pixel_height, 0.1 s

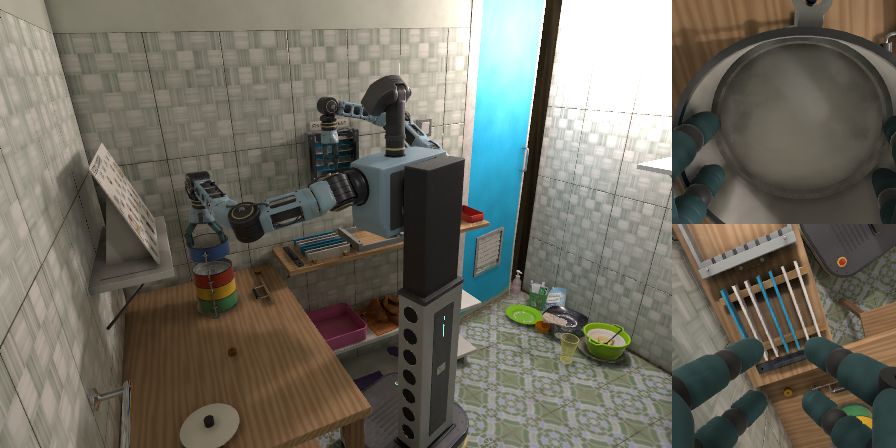R -37 367 1574, 0 100 -1, 8 -1 -100, 22, tips 19 -19 131, 19 19 131, -19 19 131, -19 -19 131. L -486 564 1303, -6 100 -3, 97 6 22, 96, tips 18 66 131, 19 -46 133, -19 -46 133, -19 65 130. Base. Camera 817, -2 37 93, 100 5 0

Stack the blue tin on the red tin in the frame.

R330163450500500500501t500499500i500500500m500499500r500500500 L205244245501500500516t501520489i500478495m500479495r500516492 B500500500
